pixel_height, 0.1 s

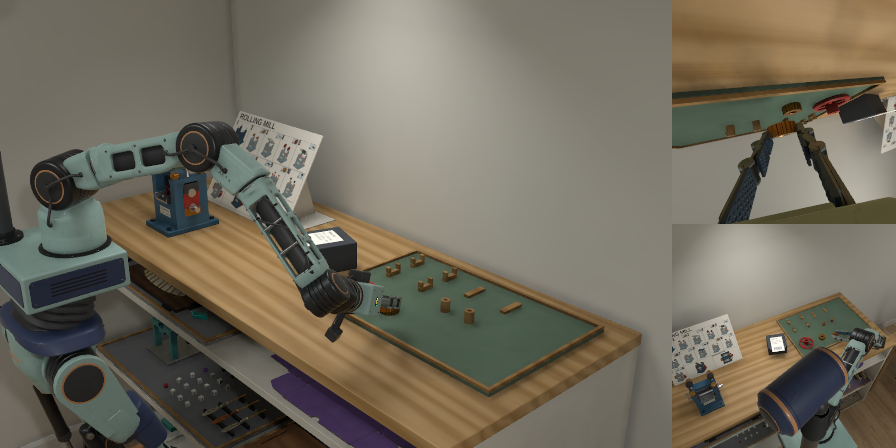R 93 747 1492, 42 44 79, -88 0 47, 41. Base. Camera 830, 0 36 93, 100 1 0

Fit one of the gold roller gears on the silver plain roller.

R382298084500500500490 B499521500
